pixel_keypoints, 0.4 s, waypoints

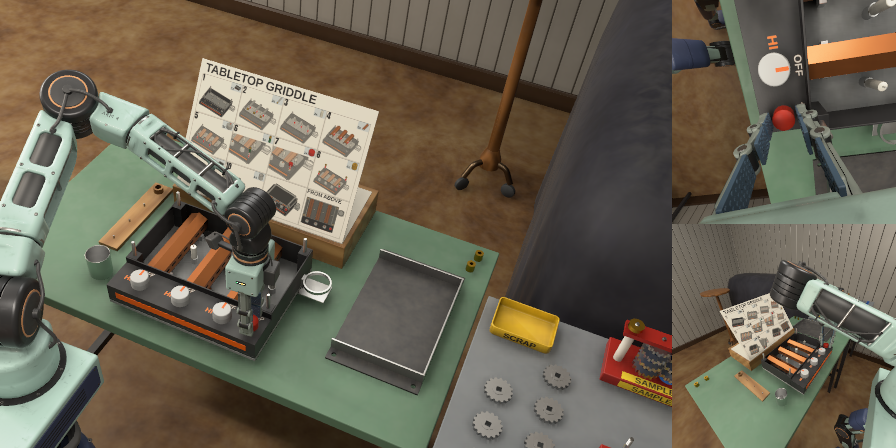R -165 181 1429, -8 71 70, 28 -66 70, 36. Base. Camera 1241, 8 -71 -70

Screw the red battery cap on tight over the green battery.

R414575501416653501414621500
